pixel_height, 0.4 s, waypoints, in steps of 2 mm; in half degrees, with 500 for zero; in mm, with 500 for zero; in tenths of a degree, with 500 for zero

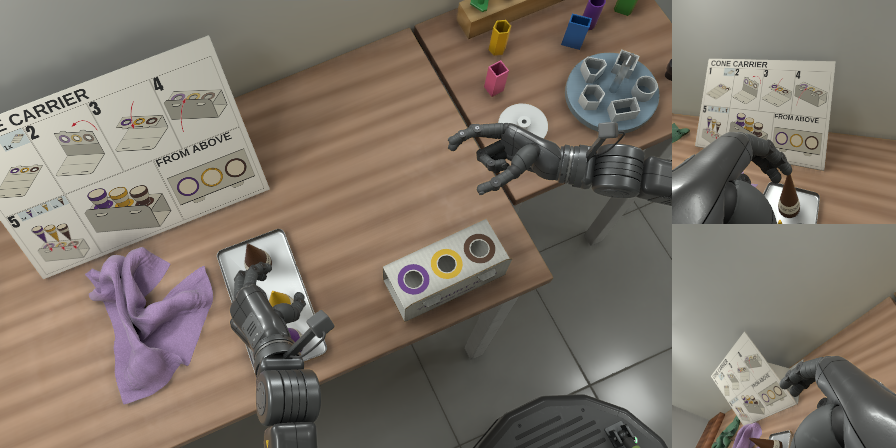R 140 1016 491, -92 1 -39, -39 14 91, 80, tips 15 0 125, 24 94 126, 6 95 125, -10 41 66, -21 39 60. L -158 1044 309, 23 77 60, 81 20 -56, 50, tips 15 -15 124, 24 -79 125, 6 -79 126, -10 -40 66, -22 -39 60. Base. Camera 2067, -6 93 36, 100 7 0

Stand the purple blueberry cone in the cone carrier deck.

R461149535469512507500i500499500m500499500r500500501l500500500 L265344498482474487501t500501500i500499500m500500500l500500500 B500500500
